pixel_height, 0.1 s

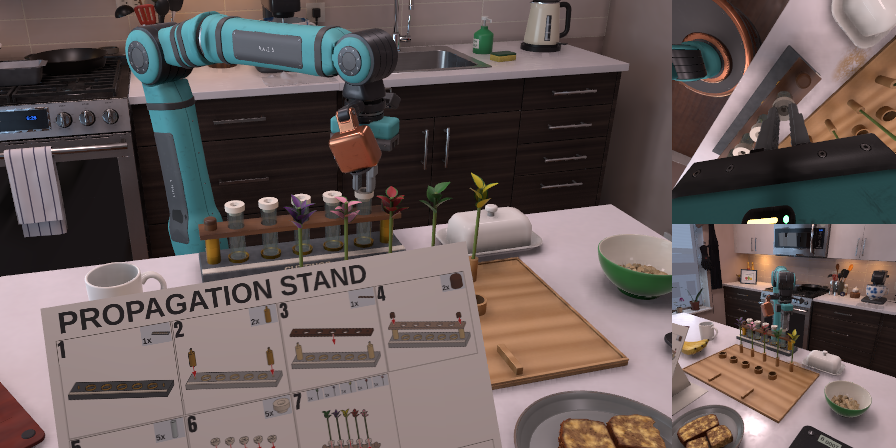R 47 440 1122, 0 100 0, 92 0 -40, 15. Camera 582, 0 42 91, 100 1 0

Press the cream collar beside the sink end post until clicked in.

R363187133500500500500
